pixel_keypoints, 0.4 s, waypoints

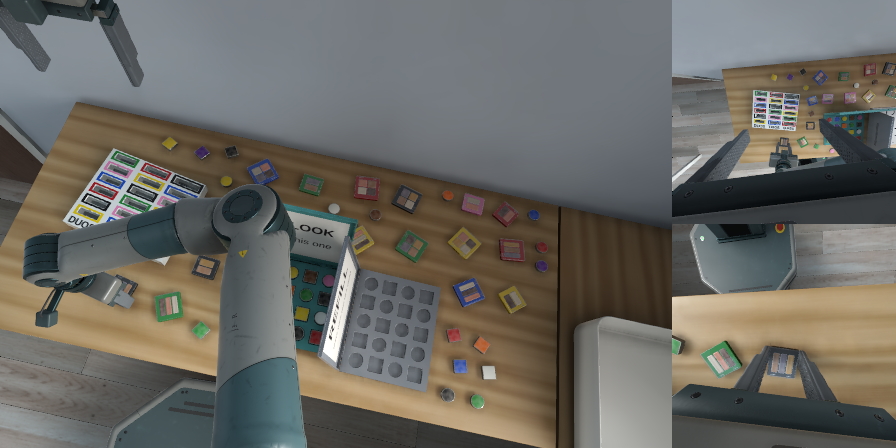R -466 152 944, -7 37 93, -92 -39 9, 51. L -361 -228 654, -7 37 92, 99 16 2, 128. Camera 978, 7 -37 -93

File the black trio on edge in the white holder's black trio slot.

R250583449289604462261591455 L214204570291311543222307549
